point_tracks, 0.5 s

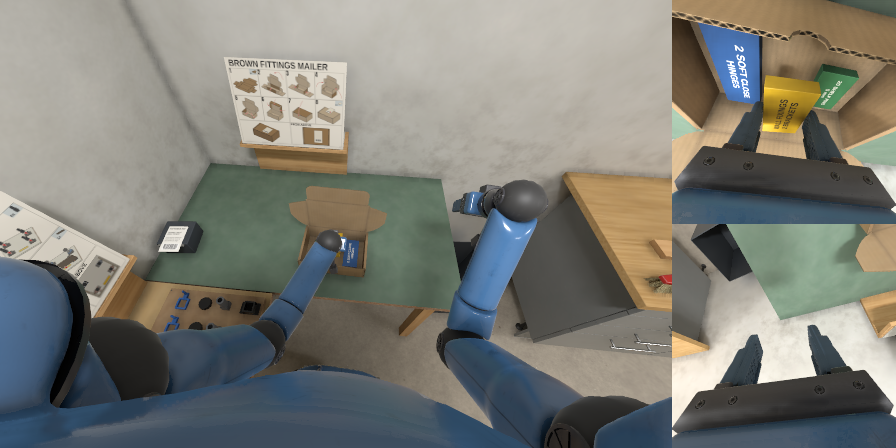R 355 -40 673, 12 0 99, -98 -18 12, 60. L -6 75 973, 6 9 99, -99 -11 7, 52. Base. Head 8 55. Camera 915, 0 -57 -82
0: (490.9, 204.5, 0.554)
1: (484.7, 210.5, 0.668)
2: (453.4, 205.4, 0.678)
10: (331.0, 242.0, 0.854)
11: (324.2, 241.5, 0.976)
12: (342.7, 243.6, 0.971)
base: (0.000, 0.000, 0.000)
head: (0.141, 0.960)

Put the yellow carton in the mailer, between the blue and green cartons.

0: (490.6, 204.4, 0.554)
1: (484.5, 210.4, 0.668)
2: (453.2, 205.3, 0.678)
10: (331.3, 249.6, 0.895)
11: (323.0, 247.9, 1.017)
12: (344.4, 250.4, 1.011)
head: (0.139, 0.960)
